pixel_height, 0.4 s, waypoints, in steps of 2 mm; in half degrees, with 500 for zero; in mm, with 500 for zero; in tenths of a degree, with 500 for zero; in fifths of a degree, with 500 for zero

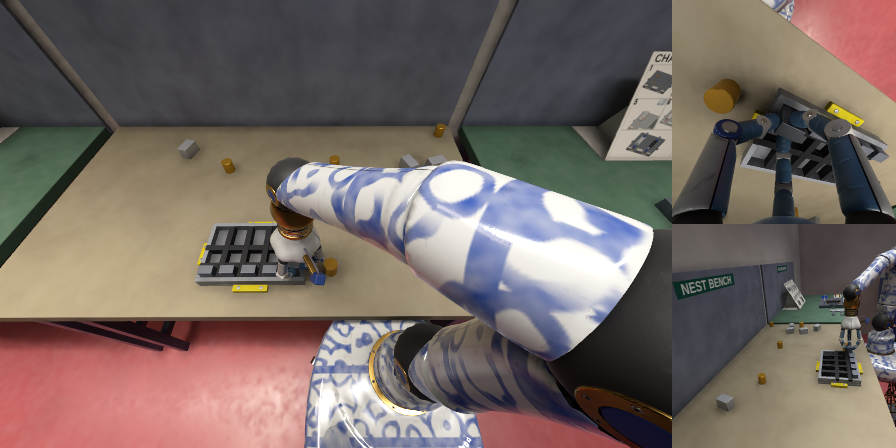R -87 496 238, -12 99 0, -99 -12 0, 16, tips 0 -14 145, 15 8 146, -16 8 146. Base. Head 0 55. Camera 1416, 0 82 57, 100 0 0

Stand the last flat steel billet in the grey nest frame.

R294266459510500492485t500503498i482497492m518497492 B500500500 E499500
